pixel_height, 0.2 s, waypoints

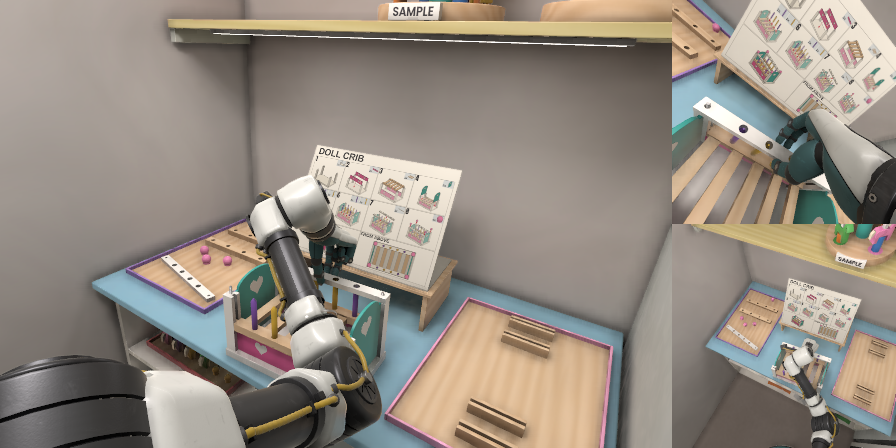R -5 438 748, 0 100 0, 50 0 87, 23, tips 15 27 124, 24 65 125, 6 65 125, -10 43 56, -22 42 51. Base. Camera 601, 1 40 92, 100 -3 0

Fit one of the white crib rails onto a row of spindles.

R325273162500500500516t500493500i500508499m500509500r500497503l500500503 B500500500
